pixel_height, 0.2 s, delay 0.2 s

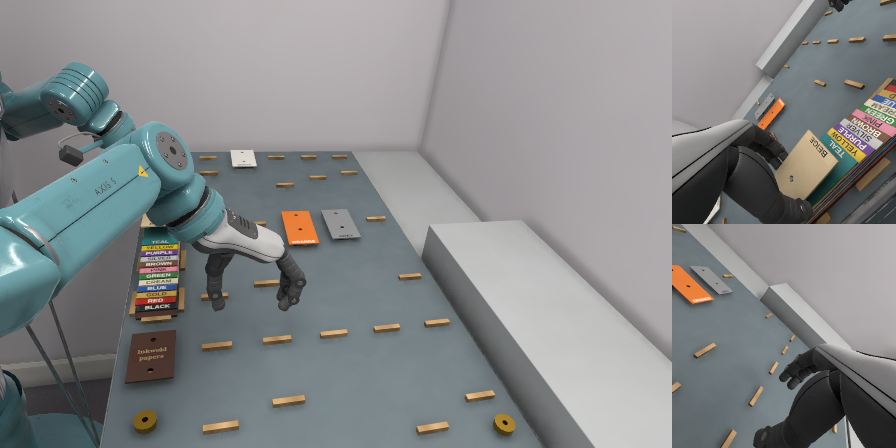R -67 409 464, 0 100 0, 97 0 24, 65, tips 16 7 124, 22 87 126, 4 87 125. L -254 434 708, -5 99 12, -97 -2 -24, 52, tips 16 -11 125, 21 -77 125, 4 -78 126. Base. Camera 512, 5 52 85, 99 -10 0

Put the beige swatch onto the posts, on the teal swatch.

R251297104500500500501t500500500i500500500m500500500 L163209074500500500485t501493499i500503500m500503500
